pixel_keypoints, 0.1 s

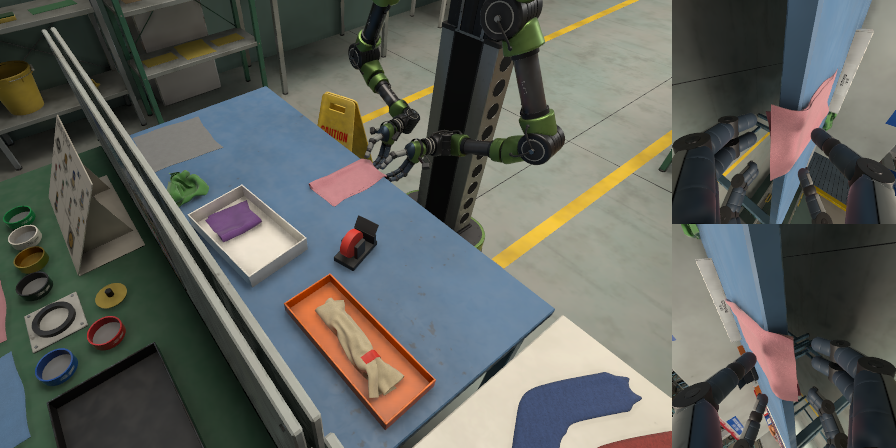R 131 -233 1536, -51 85 -12, 43 38 82, 60, tips 0 -39 145, 12 38 146, -12 38 147. L 183 -185 1484, -80 58 15, -43 -38 -82, 59, tips 0 39 145, 12 -38 146, -12 -37 146. Base. Camera 944, -3 -69 -72

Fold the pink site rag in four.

R548367499527398496536416502t500499500i500501500m500501500 L575395500543416497551434503t500500500i500500500m500500500 B500500500
